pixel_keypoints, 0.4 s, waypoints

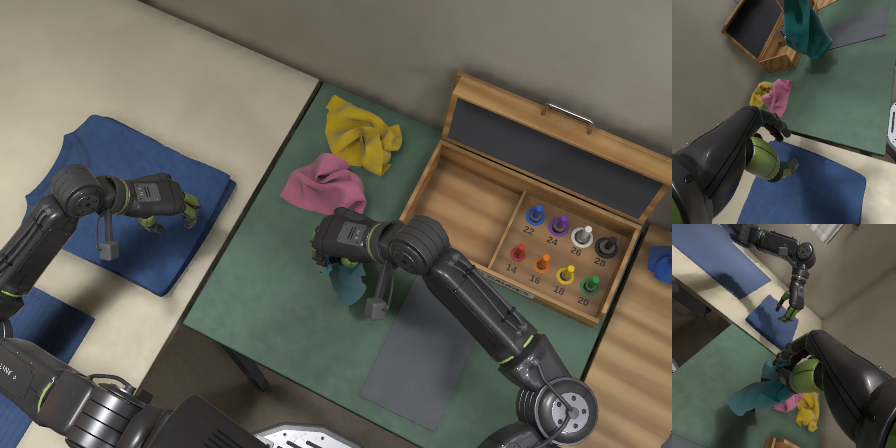R -3 54 1327, -8 28 96, -91 -40 4, 0, tips 17 47 122, 27 57 126, 5 55 126, -13 49 122, -28 50 109. L -287 -2 1473, 3 35 94, -95 31 -8, 35, tips 15 -22 125, 24 -71 125, 7 -72 125, -10 -40 66, -22 -39 60. Base. Camera 2371, -4 -35 -94

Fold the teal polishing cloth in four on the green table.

R520508475517542477505532477t502527485i492479490m500489494r500500500l500500500 L321458500t500500500i500500500m500500500r500500500l500500500
